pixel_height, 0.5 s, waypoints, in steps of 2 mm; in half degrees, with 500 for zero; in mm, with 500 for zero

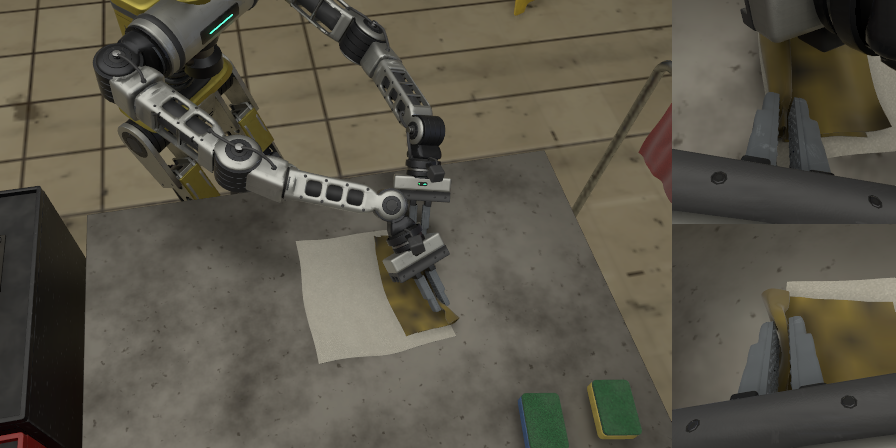R 216 1089 526, 47 54 -70, -84 4 -54, 10. L 186 1088 674, -4 66 -75, -100 3 8, 10. Camera 1986, 2 84 54, 100 -2 0

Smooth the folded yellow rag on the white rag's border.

R436303449500500500495 L414235449501500499495
